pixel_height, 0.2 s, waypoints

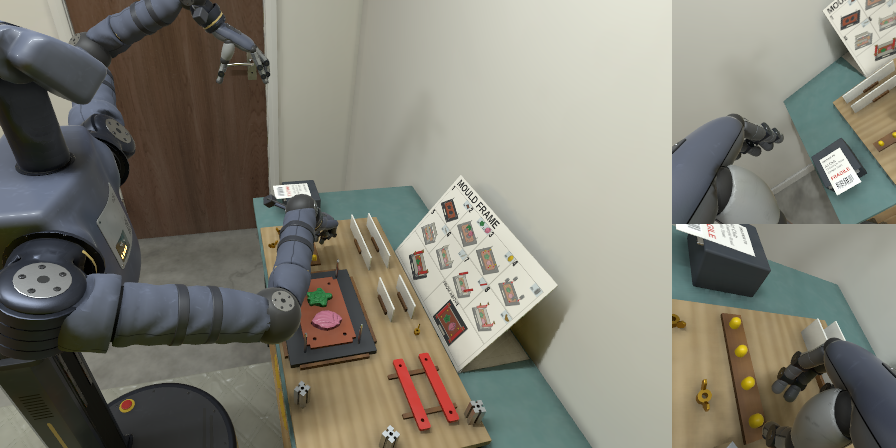R -3 765 885, 1 100 3, 44 -3 90, 27, tips 15 26 124, 24 68 125, 6 68 125, -10 40 66, -21 39 60. L -216 398 1099, 0 100 0, -97 0 -24, 96, tips 15 12 123, 21 -106 124, 4 -106 125, -13 -107 122, -28 -104 102. Base. Camera 847, 4 62 79, 100 -7 0

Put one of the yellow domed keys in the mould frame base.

R314245075500500500501t500500500i500500500m500500500r500500500l501500500 L242078450
